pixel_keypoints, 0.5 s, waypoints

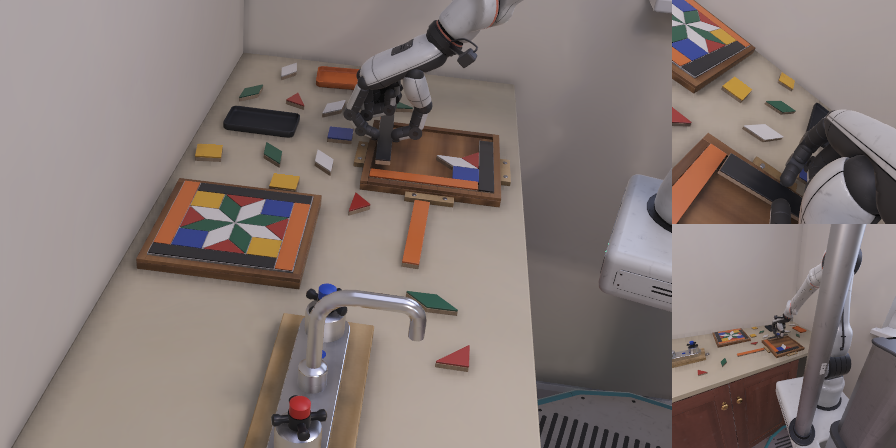R 83 -147 1604, -6 84 54, -99 -13 8, 8, tips 24 45 155, 26 85 157, 9 64 89, -15 61 79, -31 60 72. Base. Camera 768, 7 -84 -54

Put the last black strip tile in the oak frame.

R552280500552376500540374499t501516493i502485492m500500500r500500500l501499501 B500500500
